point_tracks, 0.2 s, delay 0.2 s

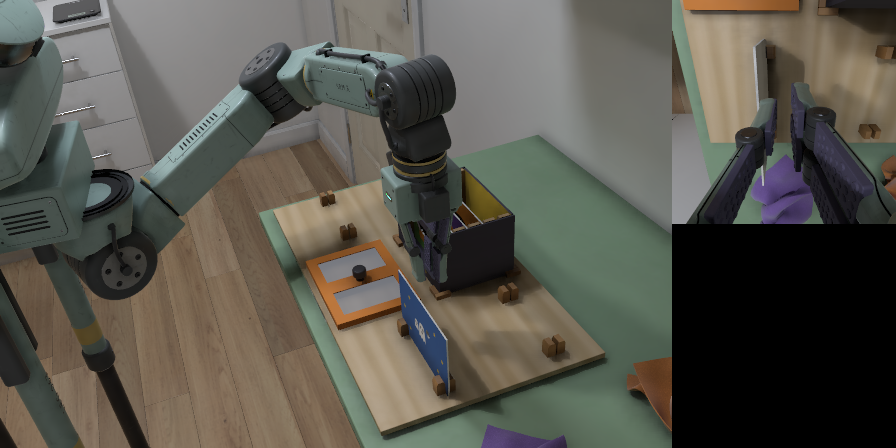R 118 54 924, 13 81 57, 94 -28 19, 11. Camera 724, -12 -82 -56
0: (420.5, 186.5, 0.856)
1: (415.0, 267.7, 0.921)
2: (436.8, 260.7, 0.927)

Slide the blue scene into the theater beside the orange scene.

0: (413.3, 205.2, 0.829)
1: (408.0, 287.8, 0.894)
2: (430.6, 280.6, 0.900)
